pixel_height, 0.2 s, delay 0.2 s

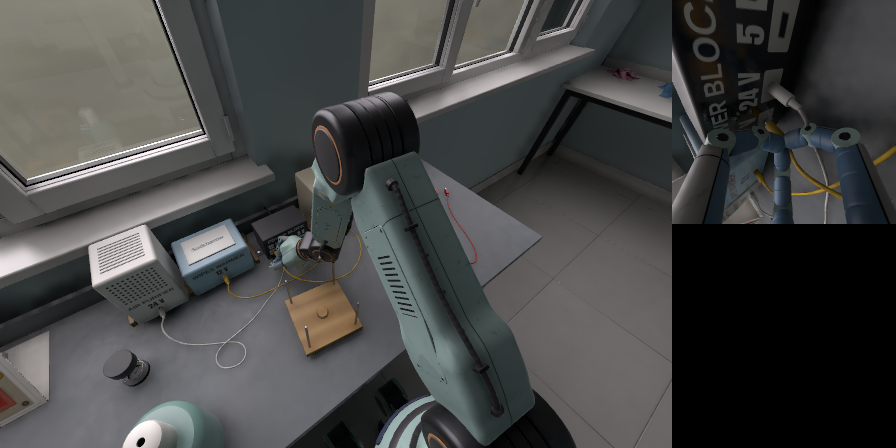R -171 687 490, -60 73 33, 24 56 -79, 2, tips 0 -7 129, 9 3 132, -9 3 132. Base. Camera 720, 0 74 68, 100 0 0

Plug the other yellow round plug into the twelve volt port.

R278256033500500500498t500500500i493498495m508497495 B500500500
